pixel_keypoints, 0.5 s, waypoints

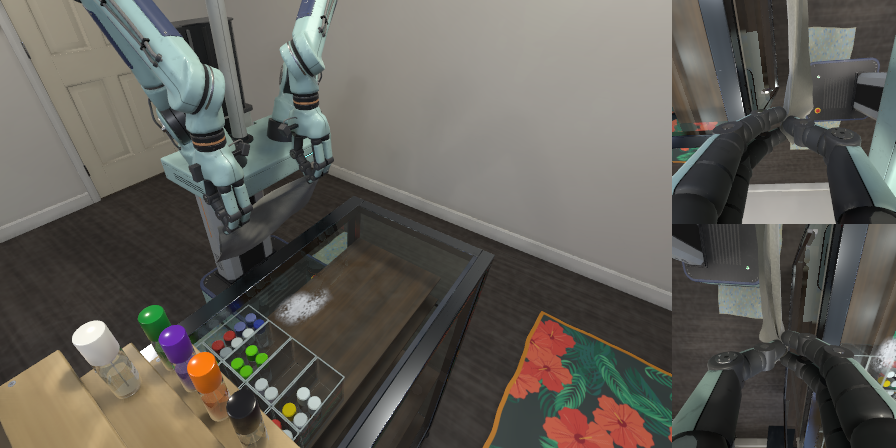R -229 -5 755, 3 80 60, 78 36 -52, 0, tips 0 -10 176, 15 5 178, -15 6 178. L -64 -134 918, 3 80 60, -78 -36 51, 0, tips 0 10 176, 15 -6 178, -15 -6 178. Camera 1487, -1 -79 -61

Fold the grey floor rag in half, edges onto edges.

R415474480421540482427546482t500511495i500491496m500492496 L501400482498461483505464483t500489494i500510495m500511495
